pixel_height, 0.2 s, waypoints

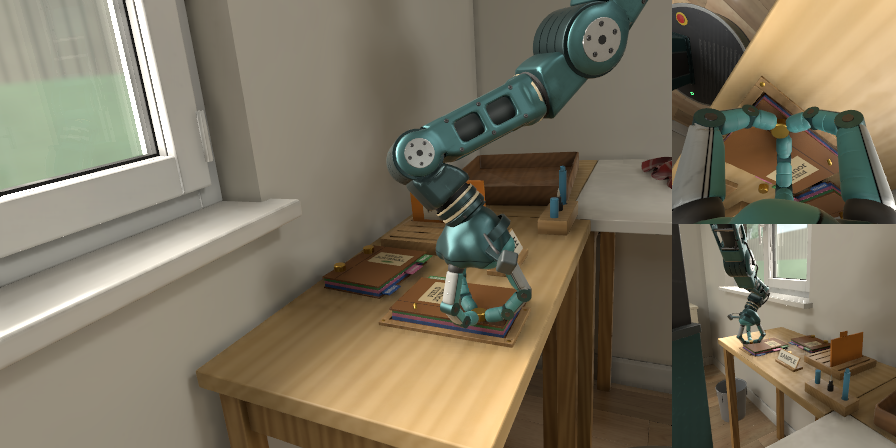R 152 354 645, -1 100 0, -94 -1 34, 17, tips 0 -18 136, 10 6 136, -17 10 135. Base. Camera 374, -4 28 96, 99 12 0

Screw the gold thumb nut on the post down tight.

R477320019499558500485t500511493i486492488m515491489 B500500500
